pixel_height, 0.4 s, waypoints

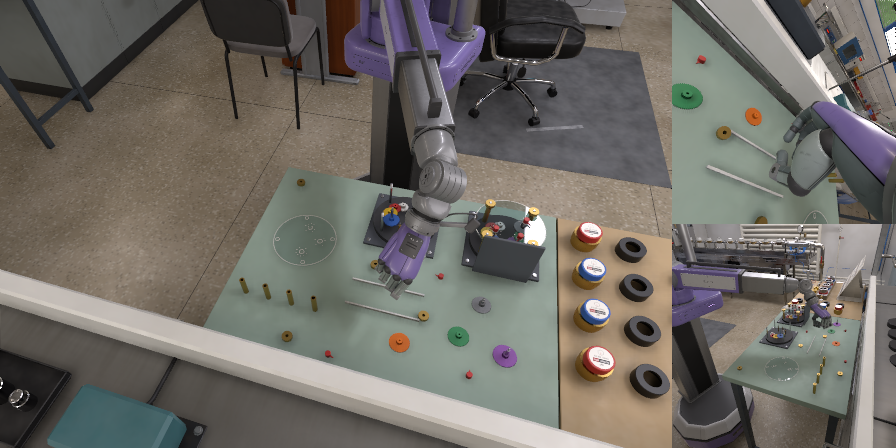R 97 761 465, -19 98 9, -44 0 -90, 1, tips 18 33 104, 19 62 105, 6 37 87, -8 31 78, -18 32 70. Base. Camera 852, -3 77 63, 100 4 0

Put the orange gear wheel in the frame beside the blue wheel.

R396335027502453507499t500500500i500500500m500500500r500499499l500500501
